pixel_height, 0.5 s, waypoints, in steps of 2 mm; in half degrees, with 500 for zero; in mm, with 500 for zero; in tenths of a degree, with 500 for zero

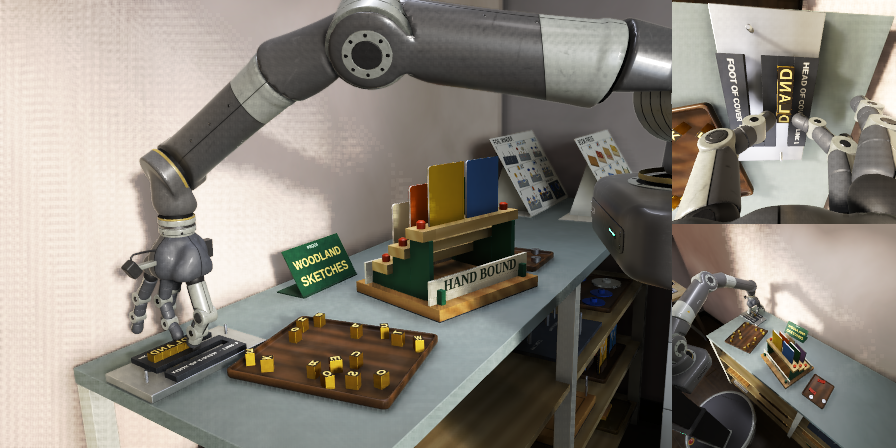R -275 369 907, -5 100 4, -78 -6 62, 22, tips 0 -24 175, 30 95 176, 0 21 178, -30 94 177. Base. Camera 1297, -1 21 98, 100 5 0

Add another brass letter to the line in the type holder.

R201316480499480499503t500498500i500524486m500501500r500525485 B500500500
